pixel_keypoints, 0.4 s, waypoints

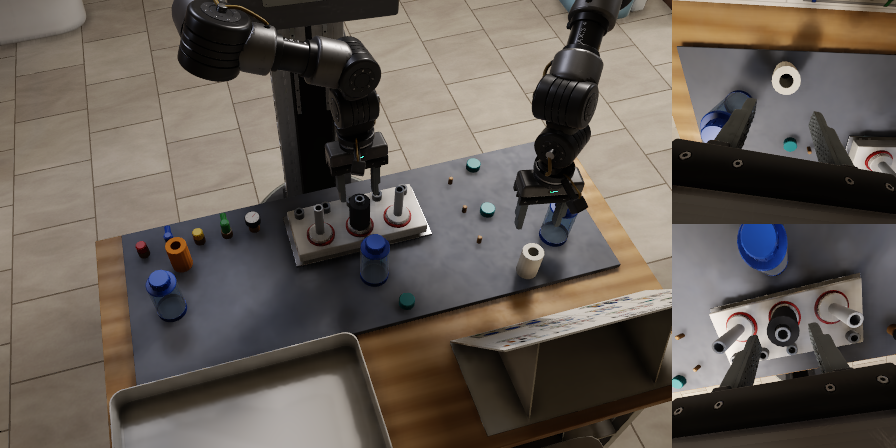R 45 -65 1333, 6 70 71, -96 23 -14, 56. L 388 -7 1292, 3 65 76, -100 7 -2, 62. Base. Camera 1200, -3 -59 -81

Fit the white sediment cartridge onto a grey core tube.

R472375468498439473456453472 L713460521678526518721529513 B500500500
